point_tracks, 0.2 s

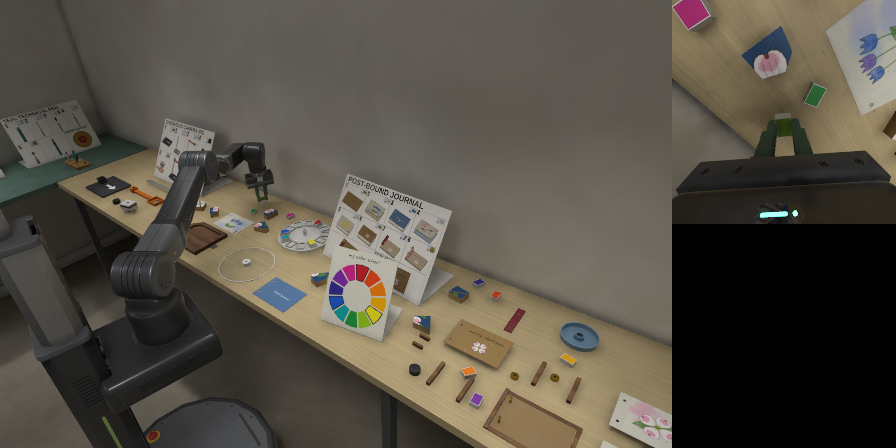R -316 -112 1900, 3 78 63, -94 23 -24, 21. Base. Camera 928, -7 -85 -53
0: (257.5, 173.1, 1.824)
1: (266.1, 195.7, 1.905)
2: (256.7, 197.8, 1.895)
base: (0.000, 0.000, 0.000)

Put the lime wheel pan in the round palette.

0: (257.6, 173.8, 1.775)
1: (264.1, 197.6, 1.852)
2: (259.4, 198.5, 1.848)
